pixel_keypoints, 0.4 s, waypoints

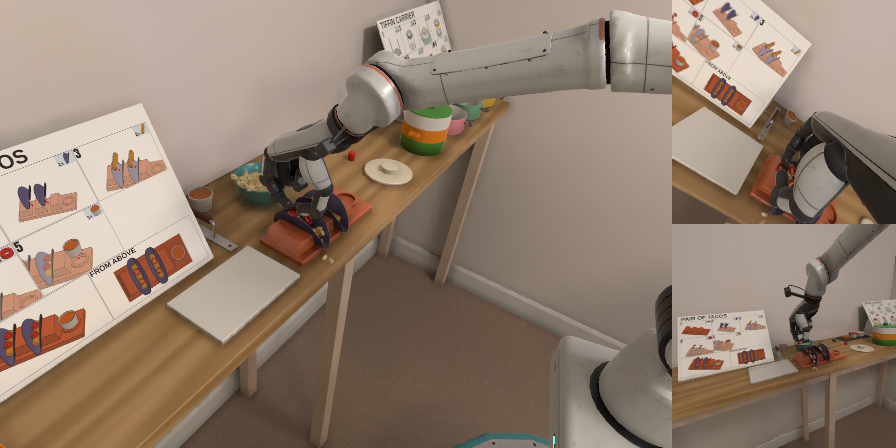R -75 -24 879, -7 81 59, -82 -38 42, 3, tips 24 47 155, 26 81 157, 9 63 94, -14 59 83, -31 58 76. Base. Camera 1491, 9 -79 -60

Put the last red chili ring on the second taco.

R486368598488453591480448588t501505498i501495498m500501498r500500499l501500499 B500500500
